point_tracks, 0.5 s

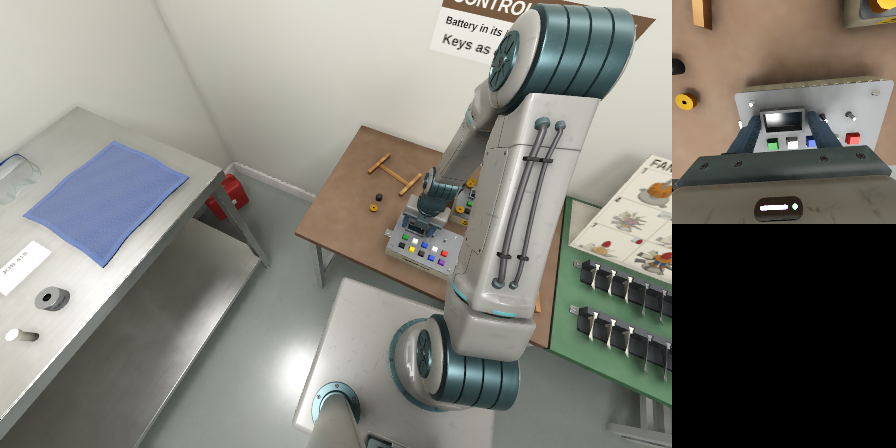R 246 12 825, 0 47 88, 90 39 -21, 66. Base. Camera 785, 0 -47 -88
0: (427.8, 206.3, 0.720)
1: (402.5, 221.5, 0.834)
2: (429.7, 232.7, 0.816)
base: (0.000, 0.000, 0.000)

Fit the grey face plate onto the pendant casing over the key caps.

0: (427.8, 197.7, 0.696)
1: (401.0, 217.2, 0.807)
2: (430.3, 223.3, 0.797)
